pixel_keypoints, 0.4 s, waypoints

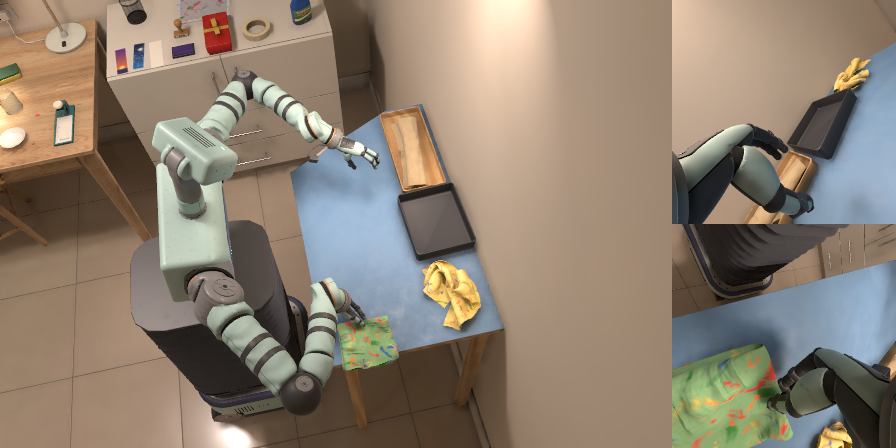R 69 267 1694, 64 68 36, -10 -40 91, 0, tips 12 30 106, 17 43 106, 3 40 106. L 86 -175 1844, 41 54 73, -88 2 48, 58, tips 13 -4 104, 18 -74 105, 3 -74 105. Base. Camera 1616, -9 -52 -85

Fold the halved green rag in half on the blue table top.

R499591507525637506524632505t501515495i499491497m501495498 L512374500517413499538411501t499500500i500500500m500500500 B500500500
